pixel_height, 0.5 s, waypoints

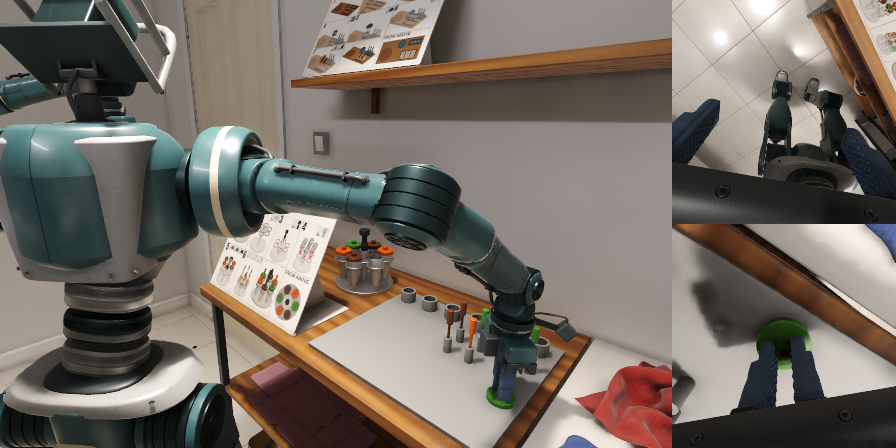R 294 478 571, -1 100 0, -2 0 -100, 14. L -529 122 908, 0 100 0, 100 0 -8, 110. Base. Camera 511, 0 28 96, 100 1 0

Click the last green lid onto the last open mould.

R468356065500480500486 L115168388500500500500 B500500500
